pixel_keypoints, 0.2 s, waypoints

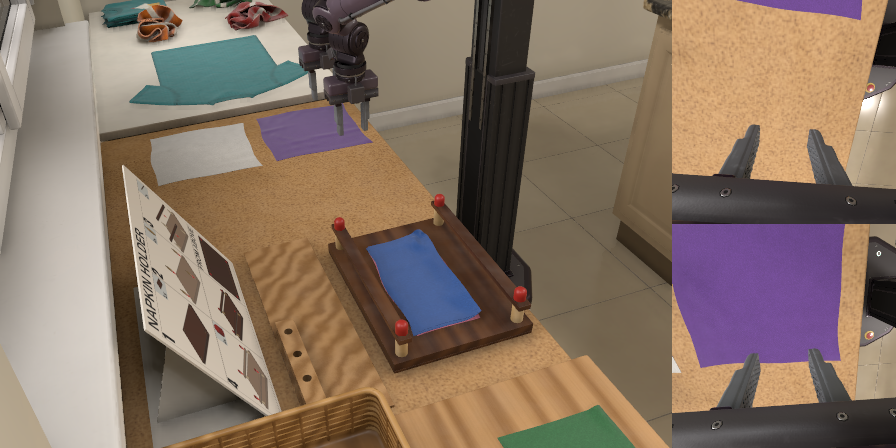R -26 -328 1642, 6 82 57, 95 -23 23, 47. L 37 -219 1483, 5 81 59, 95 -22 22, 47. Base. Camera 814, -5 -81 -58

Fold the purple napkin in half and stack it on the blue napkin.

R484233506 L510279506526349506499357506 B500500500
